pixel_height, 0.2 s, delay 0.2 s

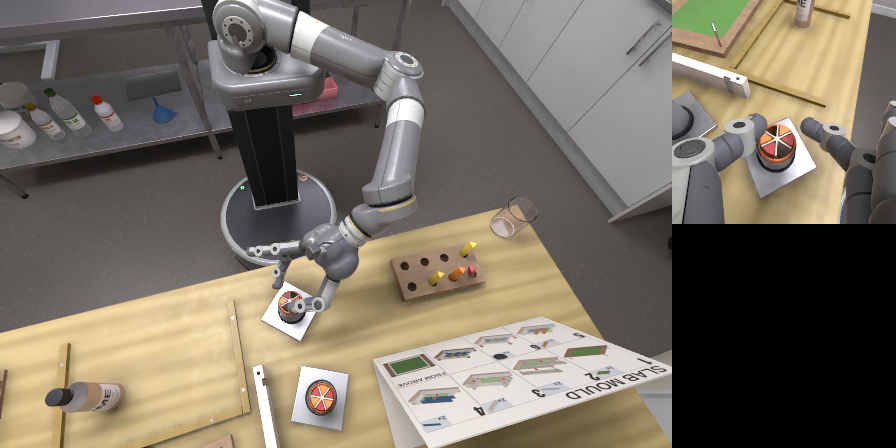R -53 638 179, -65 61 -45, -58 -1 82, 35, tips 0 -30 176, 30 109 170, 0 28 178, -30 110 168. Camera 770, 6 88 47, 100 -7 0

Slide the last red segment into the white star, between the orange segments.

R313286135496469500505t500497500i500515488m500502500r500513490
